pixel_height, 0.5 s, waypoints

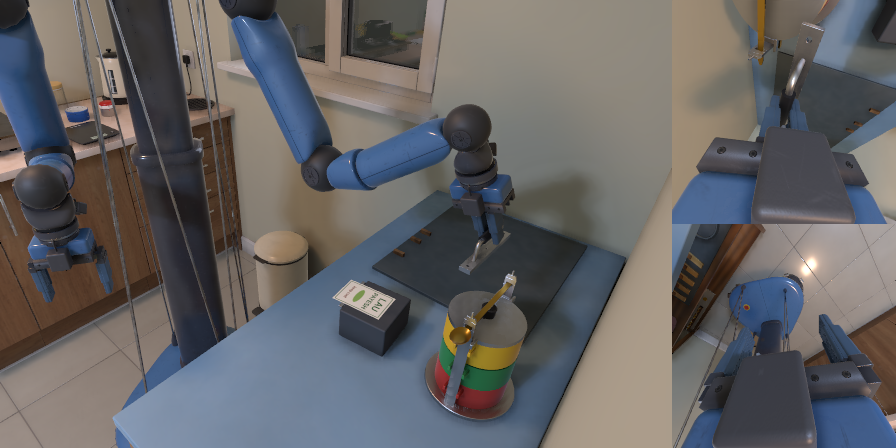R -485 576 657, 0 100 0, -96 0 -28, 94. L 303 447 686, 38 92 2, -71 28 65, 15. Base. Camera 716, 1 53 85, 100 -3 0

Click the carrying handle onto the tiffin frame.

R078288139 L502252303500500500493 B500500500
